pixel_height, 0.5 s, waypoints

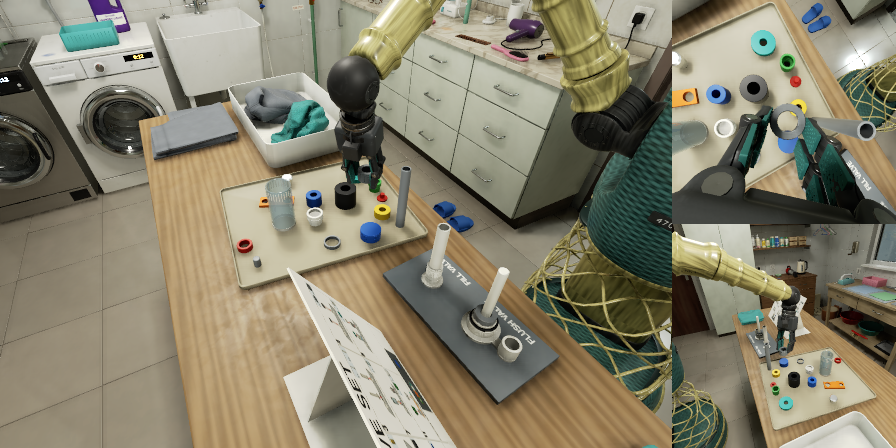R 48 454 664, 12 95 28, 91 1 -41, 41. Camera 612, -2 67 74, 100 3 0

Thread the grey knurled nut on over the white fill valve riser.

R402184190500428499490
